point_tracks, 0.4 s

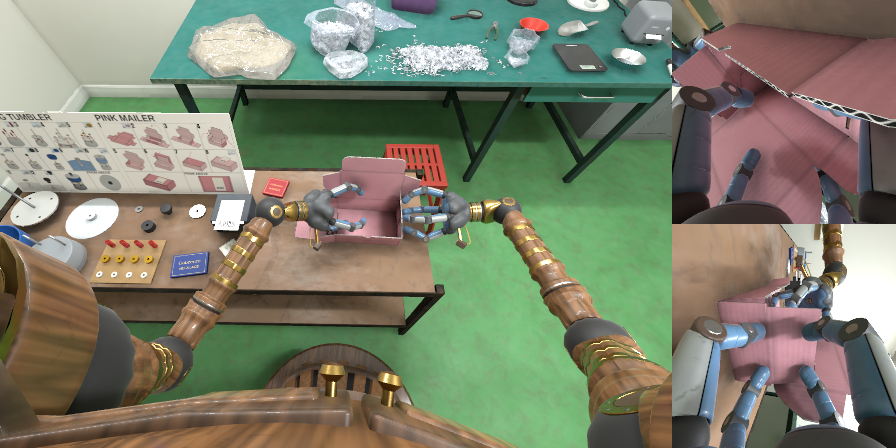R 227 -29 917, -98 4 19, -8 -97 -22, 71, tips 0 -46 179, 44 0 178, 0 45 179, -43 1 178. L 50 -50 955, 81 -6 59, -34 76 55, 104, tips 0 61 178, 63 0 178, 0 -63 179, -64 0 179. Base. Camera 858, 0 -52 -85
0: (447.1, 212.2, 0.894)
1: (407.3, 227.8, 0.927)
2: (406.6, 199.6, 0.907)
3: (0.000, -0.046, 0.179)
4: (0.044, 0.000, 0.178)
5: (0.000, 0.045, 0.179)
6: (-0.043, 0.001, 0.178)
10: (319.6, 209.0, 0.885)
11: (343.5, 222.2, 0.990)
12: (357.5, 192.2, 0.921)
13: (0.000, 0.061, 0.178)
14: (0.063, 0.000, 0.178)
15: (0.000, -0.063, 0.179)
16: (-0.064, 0.000, 0.179)
base: (0.000, 0.000, 0.000)

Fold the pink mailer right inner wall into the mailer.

0: (446.7, 213.0, 0.899)
1: (407.1, 228.4, 0.932)
2: (406.4, 200.7, 0.912)
3: (0.000, -0.046, 0.180)
4: (0.045, 0.000, 0.179)
5: (0.000, 0.045, 0.178)
6: (-0.045, -0.001, 0.179)
10: (319.6, 211.2, 0.893)
11: (341.9, 227.4, 1.005)
12: (358.9, 190.8, 0.921)
13: (0.000, 0.090, 0.179)
15: (0.000, -0.064, 0.179)
16: (-0.059, 0.002, 0.179)
